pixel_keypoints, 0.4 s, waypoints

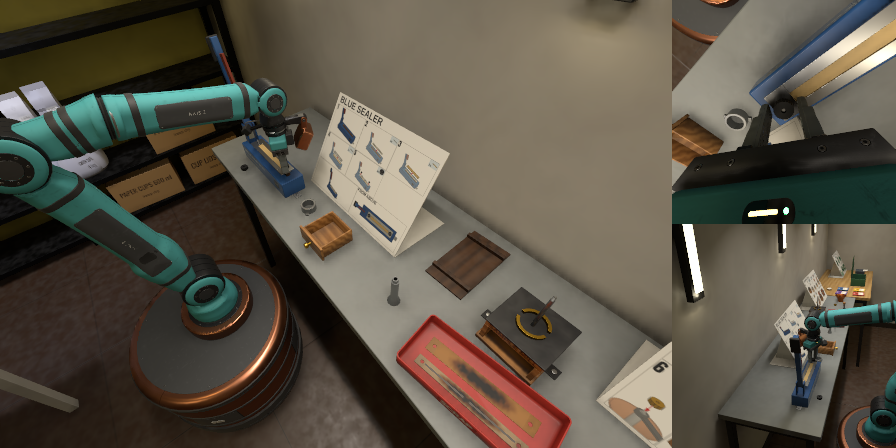R -164 -188 1026, 9 67 73, -19 -71 68, 36. Base. Camera 710, -9 -67 -74

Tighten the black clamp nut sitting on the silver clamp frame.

R440362500456412512440409489 B500500500
